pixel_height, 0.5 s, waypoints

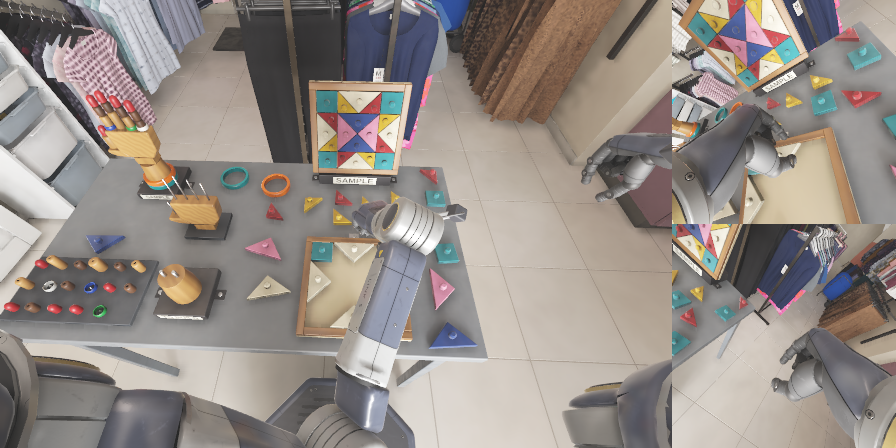R 472 395 361, 0 100 0, -14 0 99, 14, tips 15 26 125, 16 67 126, 6 44 74, -10 40 66, -21 40 59. L 89 545 345, 0 100 0, 26 0 -97, 15, tips 15 -26 125, 15 -68 125, 6 -44 74, -10 -40 66, -22 -40 59. Base. Head 2 55. Camera 617, 0 82 57, 100 0 0

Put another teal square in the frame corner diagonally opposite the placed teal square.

R595185222500500500501t500500500i500499500m500500500r500500500l500500500 L406237073501567500501t500500500i500500500m500500500r500500500l501501501 B500500500
